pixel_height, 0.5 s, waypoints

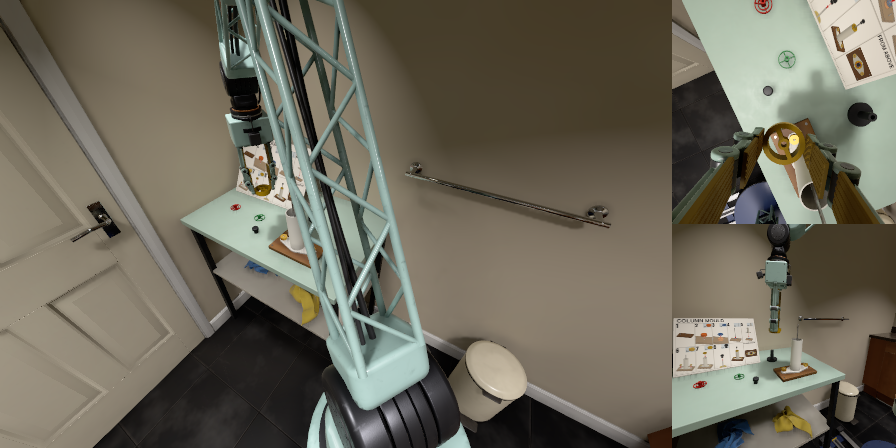R -267 475 803, -1 100 2, 89 0 46, 57. Camera 740, 0 63 77, 100 0 0

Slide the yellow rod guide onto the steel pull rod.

R286177323498497499490
